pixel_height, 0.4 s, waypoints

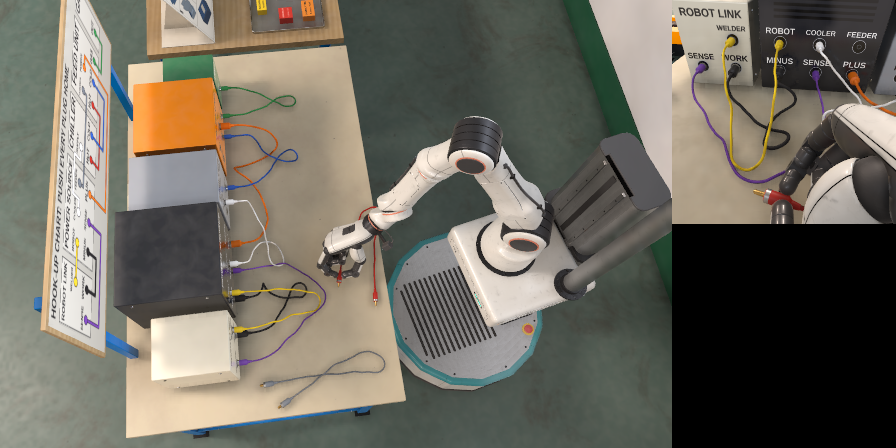R 53 1643 497, -5 85 -53, -100 0 8, 0, tips 24 51 155, 26 80 157, 9 64 89, -14 60 80, -31 59 72. Base. Camera 1683, 2 93 38, 100 -3 0

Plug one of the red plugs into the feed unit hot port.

R327262084501532500500t502510495i502491495m500501498r500501498l501500500 B499501500
